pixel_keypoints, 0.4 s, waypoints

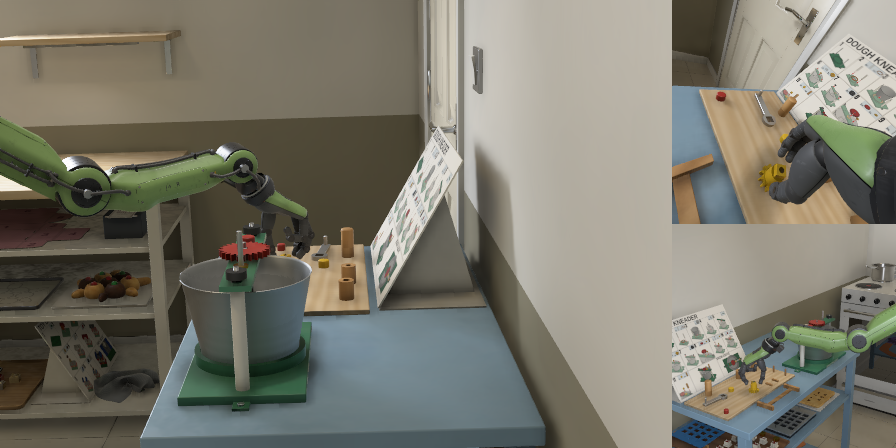R -99 57 1935, 3 97 24, 84 -15 52, 38, tips 15 21 125, 23 73 125, 7 74 125, -10 40 66. Base. Camera 571, -3 -97 -24

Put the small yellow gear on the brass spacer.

R446464502438556502461549501t500501500r500501500 B500500500
